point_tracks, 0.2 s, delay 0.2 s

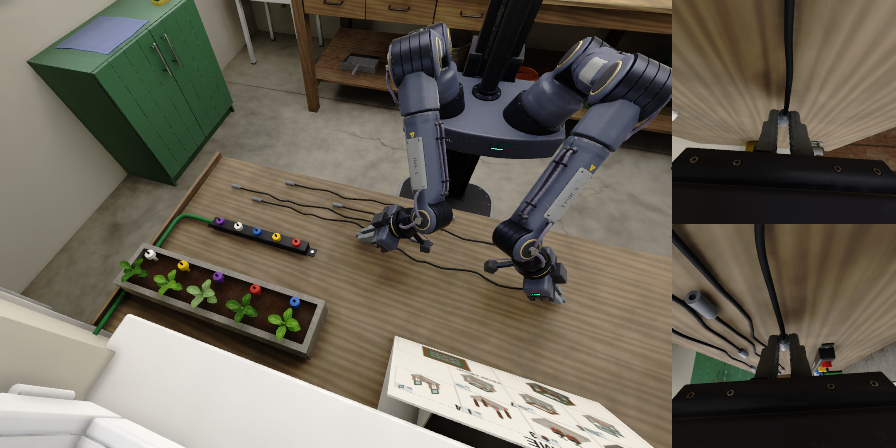R 78 30 856, -57 21 79, -38 79 -48, 11. L 511 166 737, 66 60 45, 39 -79 48, 12. Base. Camera 776, -6 -54 -84
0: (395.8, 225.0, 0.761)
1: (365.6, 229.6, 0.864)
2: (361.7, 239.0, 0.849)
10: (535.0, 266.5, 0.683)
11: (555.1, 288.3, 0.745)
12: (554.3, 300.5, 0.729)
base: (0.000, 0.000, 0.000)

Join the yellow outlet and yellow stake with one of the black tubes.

0: (403.4, 207.2, 0.695)
1: (369.1, 216.2, 0.795)
2: (366.5, 222.5, 0.785)
10: (547.6, 248.0, 0.622)
11: (568.2, 275.6, 0.681)
12: (567.9, 283.8, 0.671)
